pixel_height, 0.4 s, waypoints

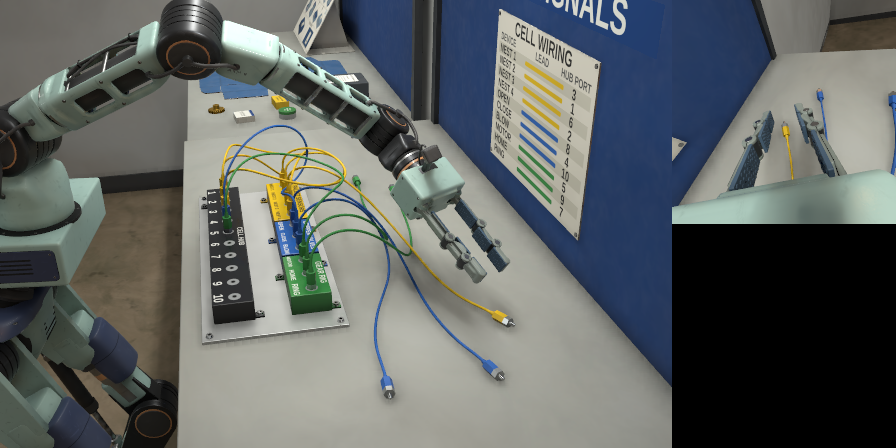R 209 585 1014, 52 53 -67, -79 1 -61, 40. Base. Camera 687, -1 45 89, 100 3 0

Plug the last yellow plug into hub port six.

R491277074496499498500 B500500500
